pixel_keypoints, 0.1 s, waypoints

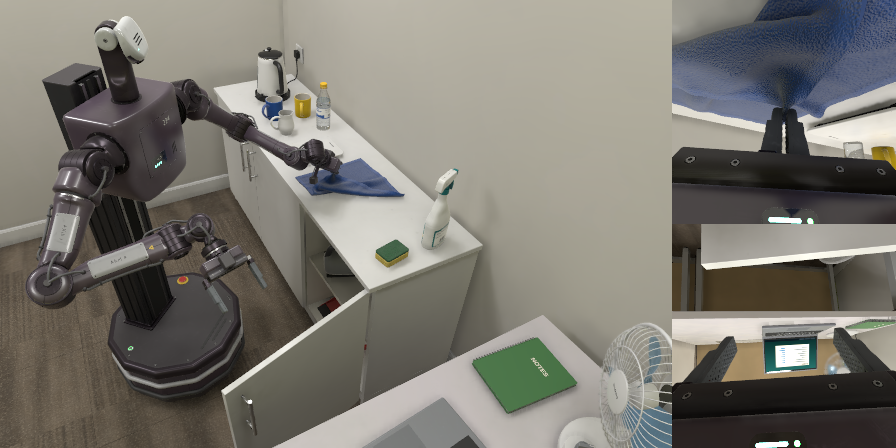R -236 184 1218, 55 83 -8, 73 -42 54, 110. L -7 -206 1837, 32 21 92, -86 -34 37, 4. Camera 1802, 2 -77 -64

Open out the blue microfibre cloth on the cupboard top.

R383547499386625500428587500 L485398469497414468499415470
